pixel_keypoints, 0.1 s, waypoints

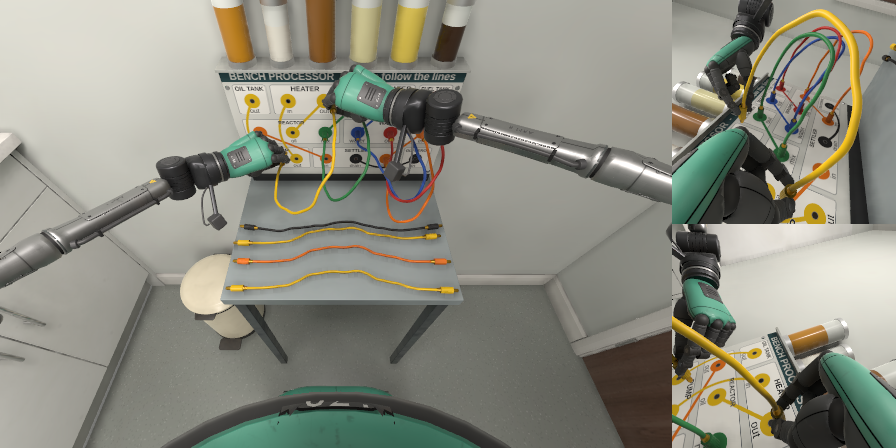R -3 -230 561, -37 -22 90, -82 -37 -43, 0, tips 11 36 124, 16 58 126, 7 45 63, -10 43 56, -22 42 51. L -125 -144 650, 39 -17 91, -82 38 42, 2, tips 9 -34 124, 17 -57 126, 6 -45 64, -10 -43 57, -22 -42 52. Base. Head 0 50. Camera 578, 0 -59 -80

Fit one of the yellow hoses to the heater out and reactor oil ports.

R523311505500330502493324507t504520493i504481493m500500500r500500500l501499501 L412399498444405496449400500t504490497i501509497m500500499r500500500l501500500 B500500500
